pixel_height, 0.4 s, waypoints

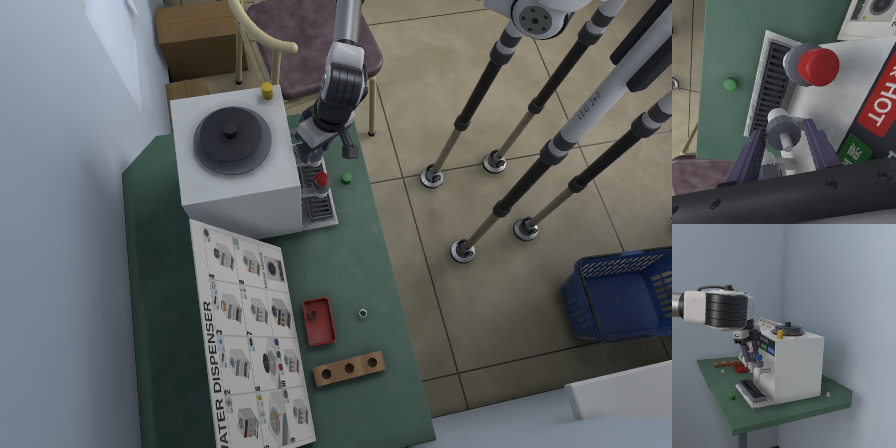R 1 950 521, -20 98 -4, -73 -18 -66, 47. Base. Camera 1121, 5 94 35, 100 -5 0

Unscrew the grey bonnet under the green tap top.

R314150171500500500480 B500500500
